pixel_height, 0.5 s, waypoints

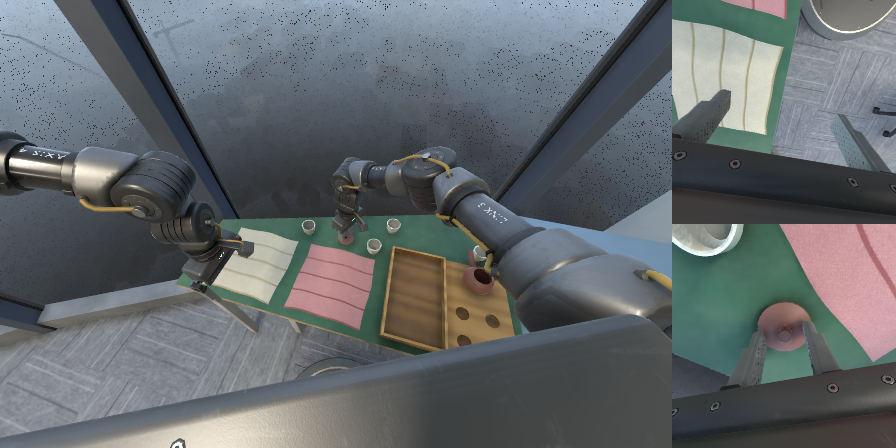R 39 699 488, 0 100 -1, -68 -1 -73, 41. L -260 512 237, 0 100 0, -30 0 -95, 110. Base. Camera 734, 0 79 61, 100 0 0

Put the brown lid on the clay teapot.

R345234028500500500500 L229274221
